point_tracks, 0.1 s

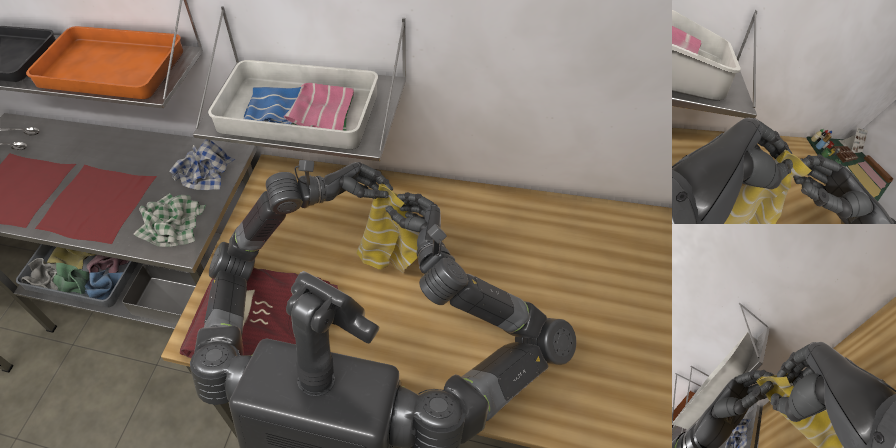R 133 -41 1240, -72 -41 56, 67 -59 45, 23, tips 15 28 124, 21 65 125, 4 66 125, -12 66 122, -28 68 109. L 106 -69 1261, 90 43 -2, -38 77 -52, 0, tips 16 -44 122, 21 -58 125, 4 -57 125, -13 -53 122, -28 -55 109. Base. Camera 1293, -10 -62 -78
0: (442.2, 226.8, 1.173)
1: (390.1, 209.7, 1.231)
2: (402.5, 198.4, 1.250)
3: (0.015, 0.028, 0.124)
4: (0.021, 0.065, 0.125)
5: (0.004, 0.066, 0.125)
6: (-0.012, 0.066, 0.122)
7: (-0.028, 0.068, 0.109)
10: (334.2, 168.4, 1.263)
11: (381.8, 195.2, 1.256)
12: (384.8, 188.5, 1.267)
13: (0.016, -0.044, 0.122)
14: (0.021, -0.058, 0.125)
15: (0.004, -0.057, 0.125)
16: (-0.013, -0.053, 0.122)
17: (-0.028, -0.055, 0.109)
base: (0.000, 0.000, 0.000)

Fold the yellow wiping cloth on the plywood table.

0: (441.9, 225.7, 1.176)
1: (390.8, 207.8, 1.234)
2: (401.4, 198.2, 1.250)
3: (0.015, 0.035, 0.122)
4: (0.021, 0.063, 0.124)
5: (0.004, 0.064, 0.124)
6: (-0.012, 0.060, 0.122)
7: (-0.028, 0.063, 0.109)
10: (334.3, 168.4, 1.263)
11: (381.8, 195.2, 1.256)
12: (384.9, 188.5, 1.266)
13: (0.017, -0.057, 0.116)
14: (0.021, -0.048, 0.121)
15: (0.004, -0.053, 0.123)
16: (-0.013, -0.052, 0.122)
